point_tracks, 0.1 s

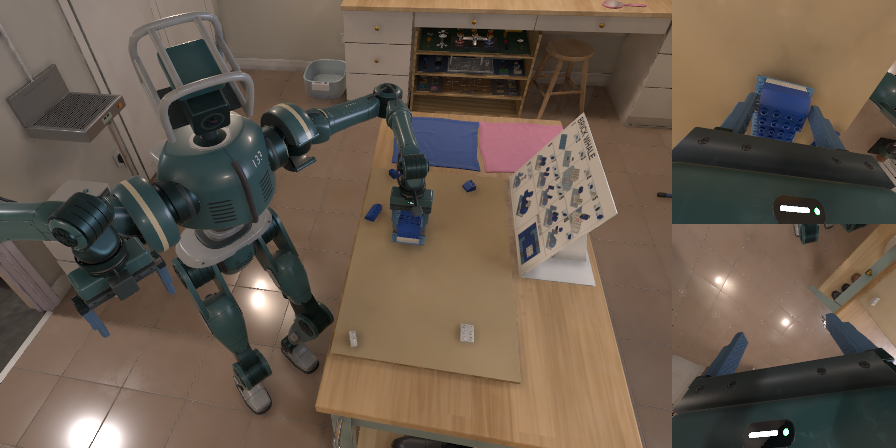R -337 141 770, 5 70 71, 74 -51 45, 110. L 209 2 1297, 6 70 71, -98 -10 18, 72. Base. Camera 1008, -5 -70 -71
0: (106.9, 260.9, 0.685)
1: (98.8, 329.8, 0.741)
2: (170.4, 284.4, 0.799)
10: (411.0, 192.0, 1.211)
11: (392.3, 221.9, 1.305)
12: (424.7, 225.2, 1.288)
base: (0.000, 0.000, 0.000)

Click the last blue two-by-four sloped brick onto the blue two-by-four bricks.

0: (107.1, 261.0, 0.685)
1: (99.0, 329.9, 0.741)
2: (170.5, 284.5, 0.799)
10: (411.1, 189.9, 1.205)
11: (392.3, 220.2, 1.298)
12: (424.8, 223.5, 1.282)
